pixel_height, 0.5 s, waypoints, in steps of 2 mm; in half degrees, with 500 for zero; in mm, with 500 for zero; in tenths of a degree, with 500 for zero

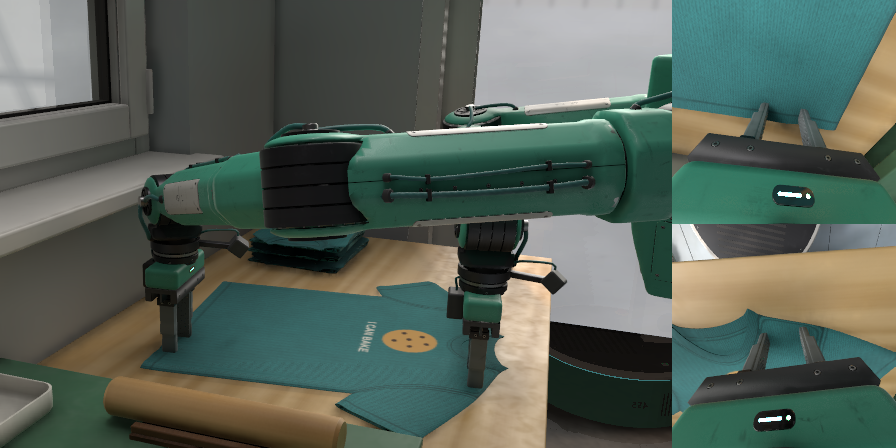R 208 445 907, 0 100 0, -17 1 -99, 45. L -219 445 985, 0 100 0, -17 0 -98, 45. Base. Camera 1219, 1 26 97, 100 -4 0

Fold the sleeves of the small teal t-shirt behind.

R474371386500500500495 L176337385500500500495 B500500500
